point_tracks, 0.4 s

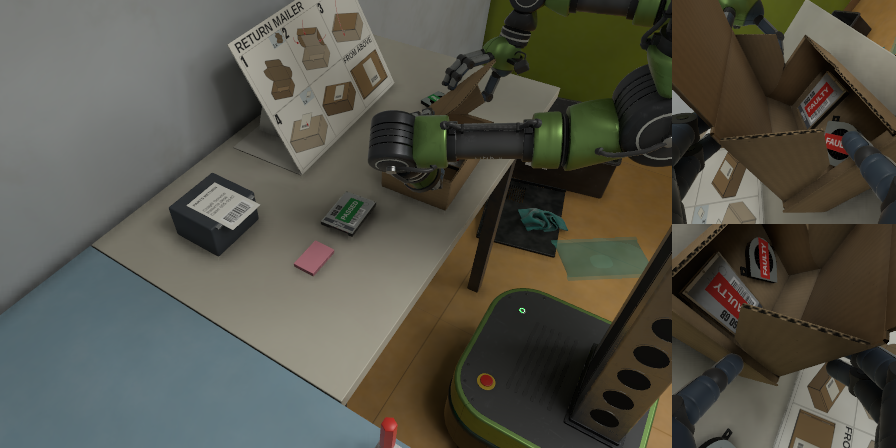R 265 -277 1144, -72 67 15, -57 -46 -68, 67, tips 0 -42 146, 12 42 147, -12 42 147. L 180 -147 1005, 32 -40 86, 31 90 31, 97, tips 0 56 146, 12 -58 146, -12 -57 147. Base. Camera 758, -3 -69 -72
0: (502.5, 53.0, 1.126)
1: (467.3, 105.8, 1.174)
2: (450.6, 80.5, 1.115)
3: (0.000, -0.042, 0.146)
4: (0.012, 0.042, 0.147)
5: (-0.012, 0.042, 0.147)
10: (418.6, 164.5, 0.903)
11: (438.8, 173.5, 1.023)
12: (422.7, 114.7, 0.987)
13: (0.000, 0.056, 0.146)
14: (0.012, -0.058, 0.146)
15: (-0.012, -0.057, 0.147)
base: (0.000, 0.000, 0.000)

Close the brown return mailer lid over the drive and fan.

0: (503.8, 51.0, 1.101)
1: (466.6, 103.4, 1.158)
2: (450.8, 81.4, 1.097)
4: (0.012, 0.036, 0.147)
10: (419.2, 166.9, 0.906)
11: (440.2, 180.2, 1.031)
12: (421.7, 111.1, 0.987)
13: (0.000, 0.077, 0.140)
15: (-0.012, -0.058, 0.147)
